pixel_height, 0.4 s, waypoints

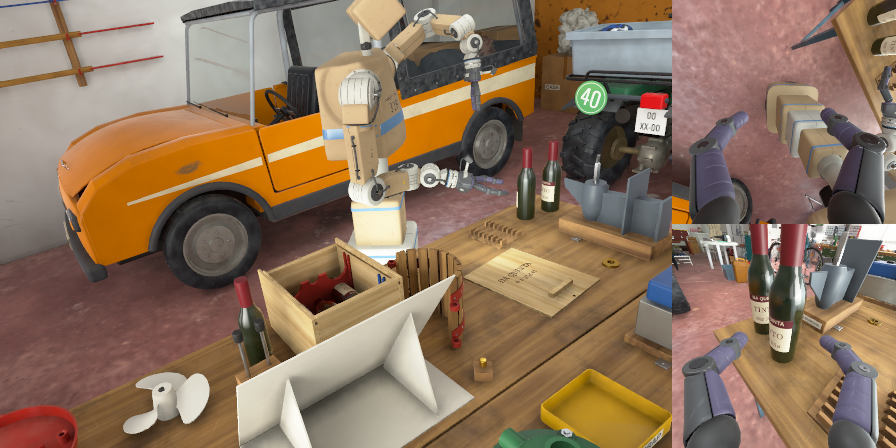R 465 618 1465, 95 24 -18, -18 -3 -98, 86, tips 0 -52 146, 0 51 147. L 495 440 1877, 2 98 -21, -11 -21 -97, 86, tips 0 52 146, 0 -51 147. Base. Camera 730, -6 42 91, 99 14 0

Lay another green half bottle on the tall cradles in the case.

R501186111502504499501t500500500i500500500 L475106291500500500501t500500500i500499500 B500500500
